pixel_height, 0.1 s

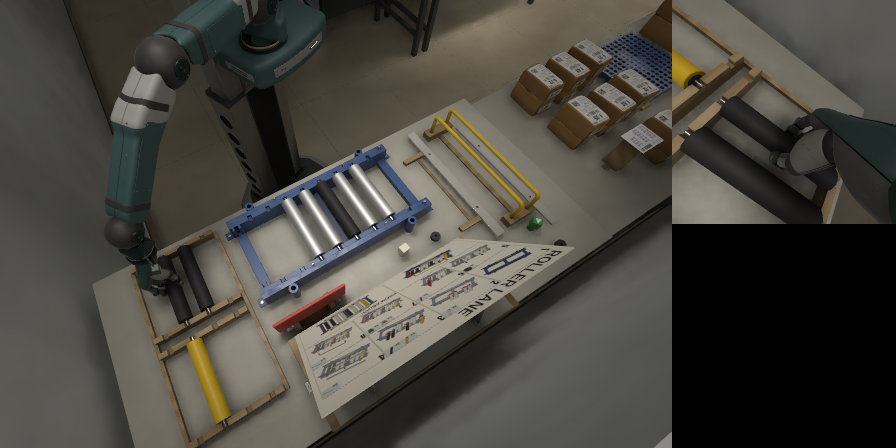R -455 866 258, 47 87 11, -76 47 -45, 8, tips 22 46 123, 21 91 125, 5 46 71. Base. Camera 902, -3 90 44, 100 3 0

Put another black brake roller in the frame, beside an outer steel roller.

R175279047500501500492t504524487i500484500m500500501 B500500500
